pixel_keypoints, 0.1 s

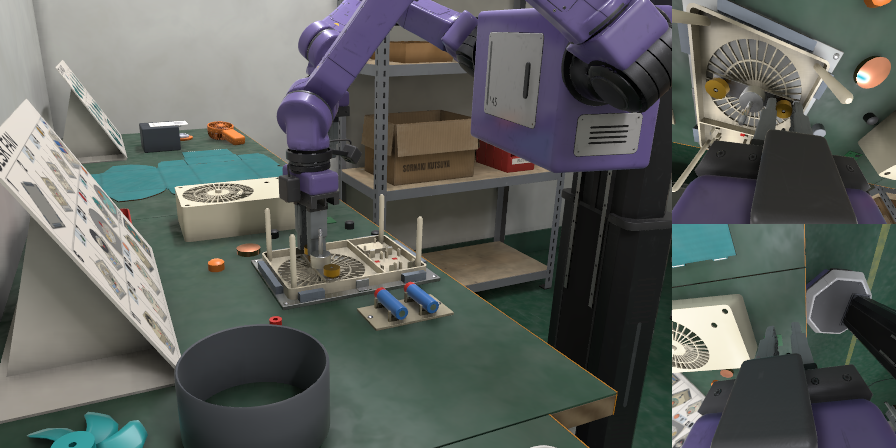R -25 -148 1192, 1 94 33, 91 -14 40, 22. L -39 31 918, 1 95 32, -52 -27 81, 23. Base. Camera 1163, -1 -95 -32

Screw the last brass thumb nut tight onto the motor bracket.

R486303500 L473418500469523498480533502 B500500500
